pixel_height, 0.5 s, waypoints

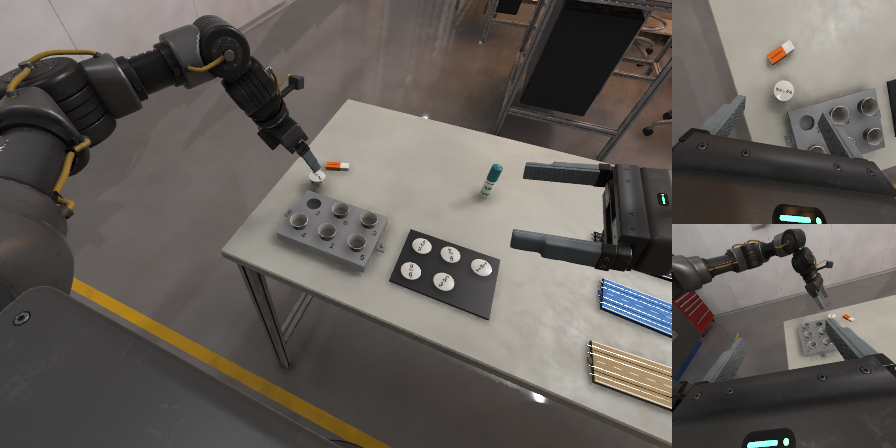R 220 278 263, -87 24 42, 44 1 90, 110. L -80 486 613, 33 91 26, 61 0 -79, 102. Camera 610, 0 77 64, 100 0 0

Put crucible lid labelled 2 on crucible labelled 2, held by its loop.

R529202332 L297151133500502500508
